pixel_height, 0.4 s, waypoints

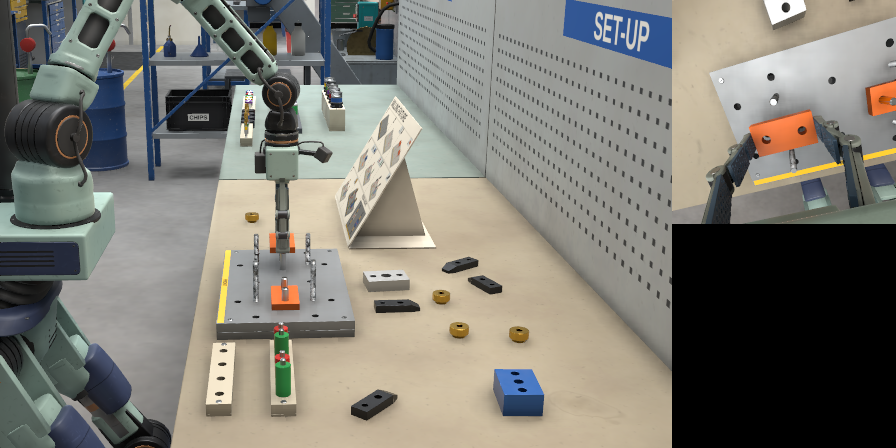R -98 541 1693, 0 100 0, 7 0 -100, 87. Base. Camera 630, 0 29 96, 100 -1 0

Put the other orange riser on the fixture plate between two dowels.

R282239080500500500489
